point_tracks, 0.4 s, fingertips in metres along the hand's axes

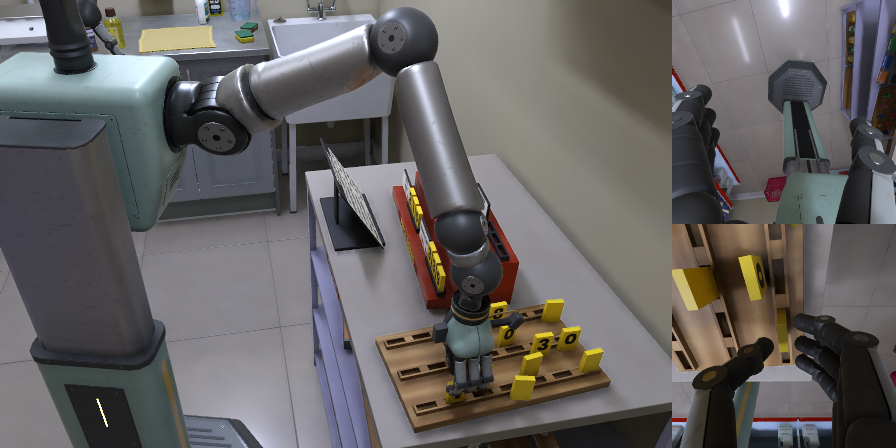R 213 262 1011, 1 82 57, 26 55 -80, 20, tips 0 -19 145, 23 18 147, 0 18 146, -23 18 147. L -553 -364 1319, 0 82 57, 100 5 -8, 126, tips 0 76 145, 23 -74 147, 0 -74 147, -23 -74 147. Base. Camera 890, 0 -82 -57
0: (466.4, 324.4, 0.943)
1: (453.3, 366.0, 1.027)
2: (463.1, 383.3, 0.995)
3 thumb: (0.000, -0.019, 0.145)
4 index: (0.023, 0.018, 0.147)
5 middle: (0.000, 0.018, 0.146)
6 ring: (-0.023, 0.018, 0.147)
10: (76.5, 7.0, 1.250)
11: (121.4, 62.7, 1.313)
12: (59.1, 60.9, 1.325)
13 thumb: (0.000, 0.076, 0.145)
14 index: (0.023, -0.074, 0.147)
15 middle: (0.000, -0.074, 0.147)
16 ring: (-0.023, -0.074, 0.147)
base: (0.000, 0.000, 0.000)

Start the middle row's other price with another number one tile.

0: (464.8, 333.7, 0.956)
1: (452.2, 374.0, 1.040)
2: (461.7, 391.2, 1.009)
5 middle: (0.000, 0.019, 0.146)
10: (76.5, 7.0, 1.250)
11: (121.4, 62.7, 1.313)
12: (59.2, 60.9, 1.324)
